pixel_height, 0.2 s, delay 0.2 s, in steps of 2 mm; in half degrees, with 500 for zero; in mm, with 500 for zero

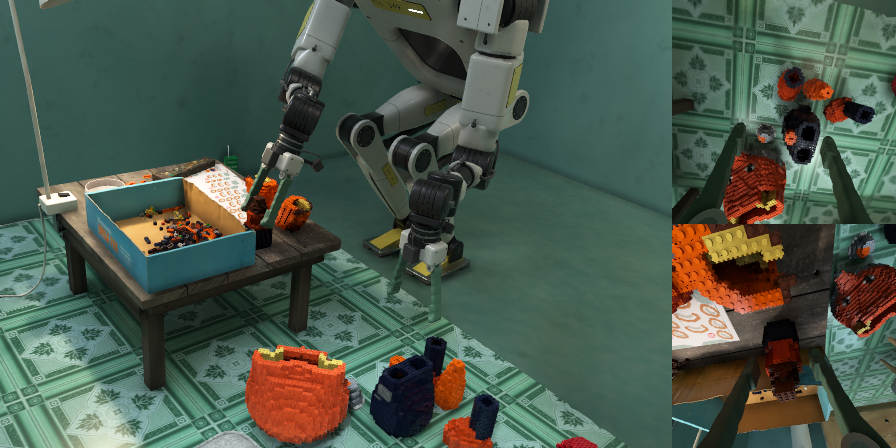R -124 646 1361, -34 90 -25, 59 0 -80, 76. L 240 756 1202, 0 100 0, 63 0 -78, 114. Camera 1017, 4 43 90, 100 -9 0

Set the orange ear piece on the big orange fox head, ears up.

R257184220500500500500 L398281146496522506462
